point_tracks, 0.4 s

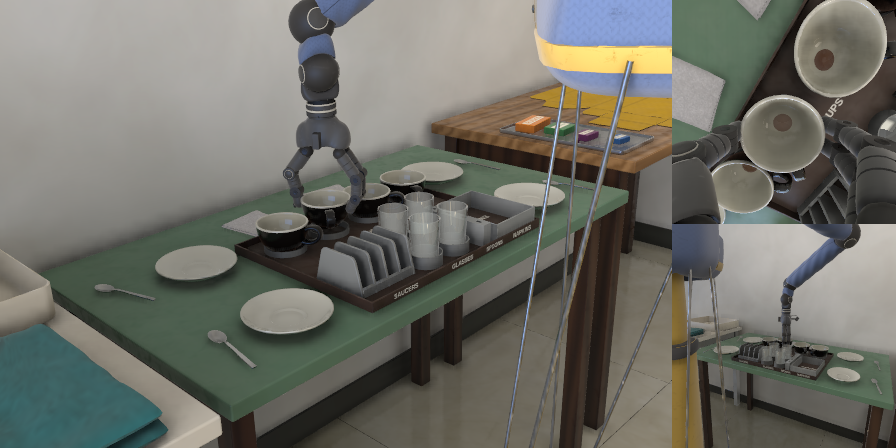R -19 -50 1594, 5 93 37, 96 6 -28, 92, tips 0 -61 176, 15 53 178, -15 54 178. Base. Camera 618, -5 -93 -37
0: (322.4, 142.4, 1.549)
1: (300.0, 197.4, 1.610)
2: (352.2, 200.1, 1.578)
3: (0.000, -0.061, 0.176)
4: (0.015, 0.053, 0.178)
5: (-0.015, 0.054, 0.178)
base: (0.000, 0.000, 0.000)

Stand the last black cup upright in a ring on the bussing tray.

0: (322.0, 146.7, 1.551)
1: (303.0, 201.7, 1.609)
2: (348.2, 204.0, 1.582)
3: (0.000, -0.049, 0.176)
4: (0.015, 0.042, 0.177)
5: (-0.015, 0.042, 0.177)
